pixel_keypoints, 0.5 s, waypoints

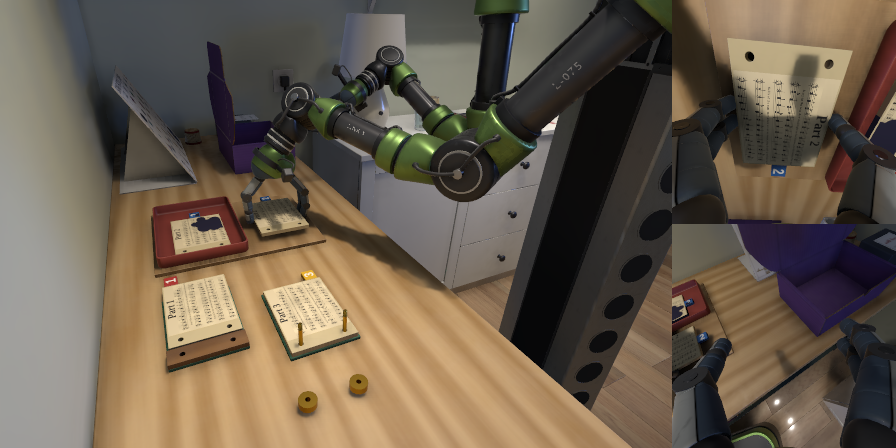R -50 -283 1062, -82 47 34, 10 -48 87, 120, tips 0 -69 146, 12 68 147, -12 68 147. L -131 -24 866, -2 88 47, -92 17 -36, 99, tips 0 58 145, 12 -58 147, -12 -58 147. Base. Camera 423, 2 -88 -47

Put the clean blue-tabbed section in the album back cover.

R517304500477352496484332503t500500500i500500500m500500500 L437394489416479493461468486t500475500i500520501m500519501 B500500500
